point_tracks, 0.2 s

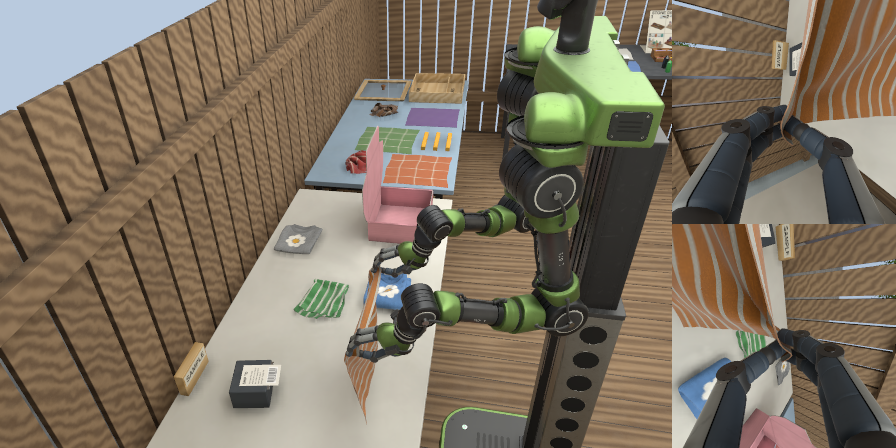R 121 127 1528, -80 34 49, -54 -75 -37, 0, tips 0 -4 145, 12 1 147, -12 3 146. L 43 306 1277, -80 34 50, 55 75 37, 0, tips 0 6 145, 12 -2 147, -12 -2 147. Base. Camera 1299, -7 -82 -56
0: (412.6, 253.7, 1.469)
1: (378.4, 269.0, 1.531)
2: (374.8, 264.0, 1.524)
3: (0.000, -0.004, 0.145)
4: (0.012, 0.001, 0.147)
5: (-0.012, 0.003, 0.146)
10: (394.8, 337.5, 1.217)
11: (354.7, 351.5, 1.280)
12: (350.4, 346.0, 1.273)
13: (0.000, 0.006, 0.145)
14: (0.012, -0.002, 0.147)
15: (-0.012, -0.002, 0.147)
base: (0.000, 0.000, 0.000)

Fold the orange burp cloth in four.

0: (413.3, 253.7, 1.468)
1: (378.9, 268.8, 1.531)
2: (375.4, 263.8, 1.523)
3: (0.000, 0.021, 0.129)
4: (0.012, -0.020, 0.135)
5: (-0.012, -0.017, 0.136)
10: (395.7, 337.5, 1.217)
11: (355.4, 351.3, 1.279)
12: (351.1, 345.9, 1.272)
13: (0.000, -0.020, 0.130)
14: (0.012, 0.018, 0.136)
15: (-0.012, 0.019, 0.136)
